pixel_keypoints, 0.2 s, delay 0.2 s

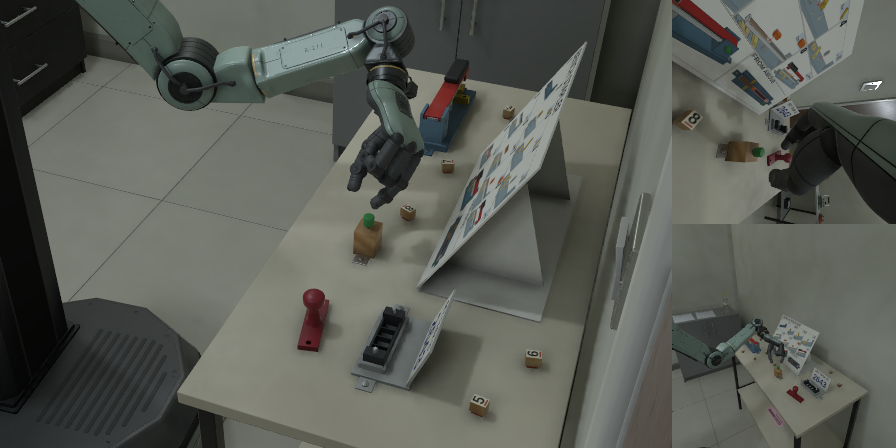R 50 -54 1410, -52 84 13, 56 45 -70, 23, tips 19 27 149, 20 86 150, 8 53 89, -13 49 79. Base. Camera 911, 2 -80 -60

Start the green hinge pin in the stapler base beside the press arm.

R572356502525446501538461504t500503500i500496500m500500500r500500500 B500500500
